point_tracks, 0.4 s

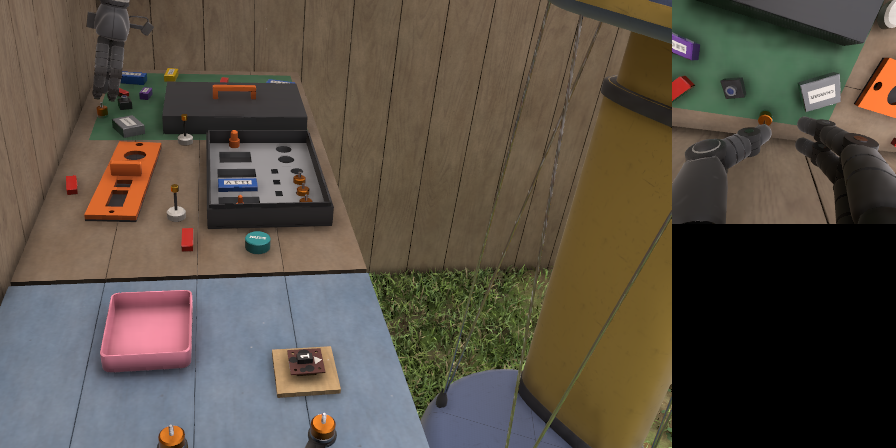R -508 -301 1444, -23 90 36, 33 42 -85, 32, tips 0 -28 177, 15 27 178, -15 27 178. Base. Camera 1412, 7 -85 -52
0: (110.0, 31.1, 1.401)
1: (103.5, 83.3, 1.466)
2: (104.3, 89.1, 1.422)
3: (0.000, -0.028, 0.177)
4: (0.015, 0.027, 0.178)
5: (-0.015, 0.027, 0.178)
base: (0.000, 0.000, 0.000)

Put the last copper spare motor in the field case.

0: (104.0, 37.7, 1.431)
1: (96.7, 88.4, 1.495)
2: (97.6, 94.3, 1.451)
4: (0.015, 0.026, 0.178)
